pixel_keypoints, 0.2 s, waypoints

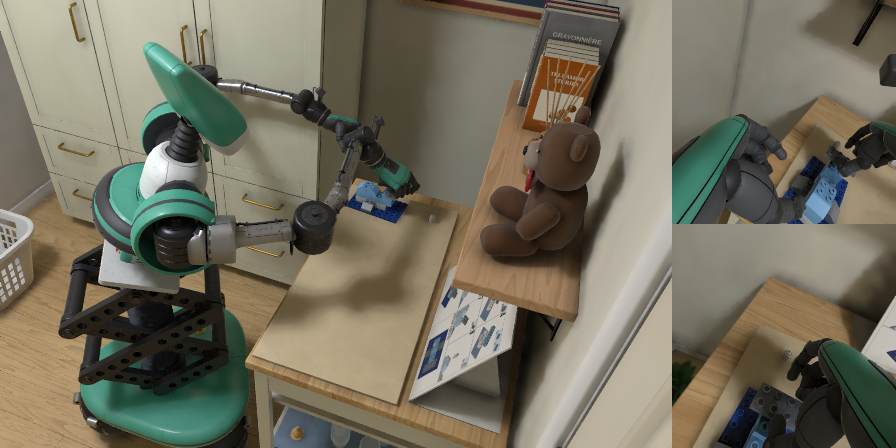R 176 -94 1622, 8 56 82, 91 29 -28, 26, tips 17 18 106, 17 74 107, 6 44 74, -10 40 66, -22 40 59. L 64 -214 1678, 34 92 -19, -89 25 -38, 28, tips 15 -17 124, 15 -76 125, 7 -44 74, -10 -40 66, -21 -39 60. Base. Camera 1057, 5 -76 -65

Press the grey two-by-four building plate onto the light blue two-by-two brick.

R564411500557448500569454501t500501500i500500500m500500500r500500500l500500500 L507337500513394499529388501t500500500m500500500r500500500l499500500 B500500500
